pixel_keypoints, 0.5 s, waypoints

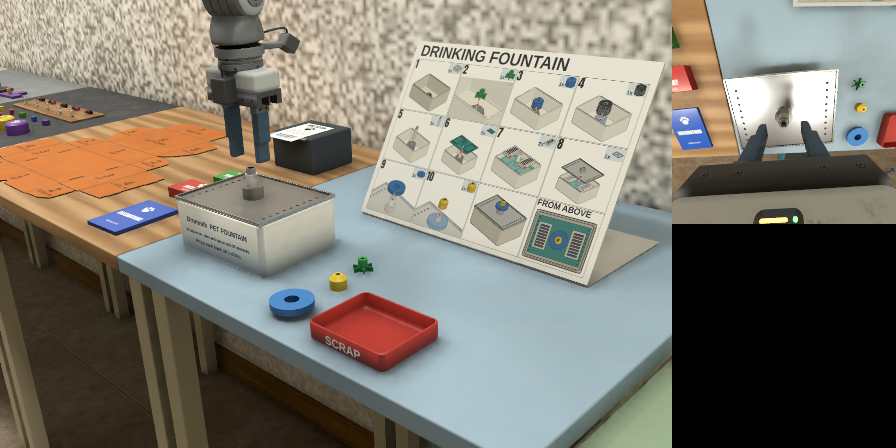R -127 -107 1087, 5 93 36, 72 22 -66, 48. Camera 444, -6 -93 -37

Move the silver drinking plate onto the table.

R409327519403439518432451519
